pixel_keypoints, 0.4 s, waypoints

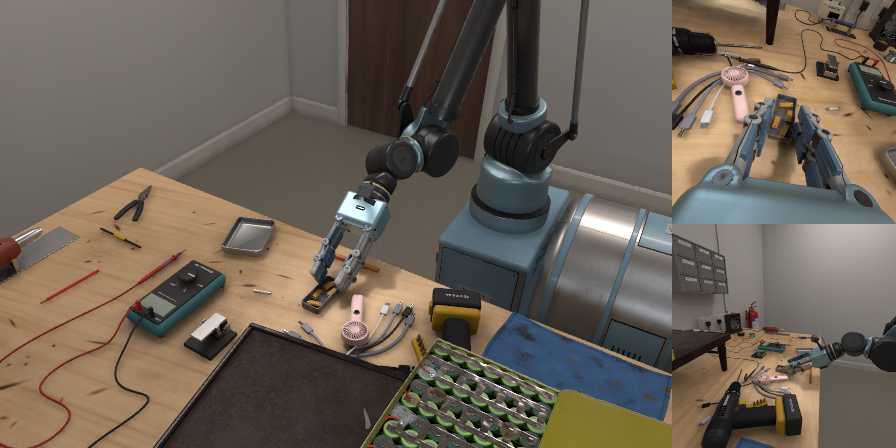R -7 90 1005, -45 83 -31, -85 -30 42, 38. Camera 694, 0 -81 -58

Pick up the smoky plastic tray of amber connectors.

R516466504500554506475540503
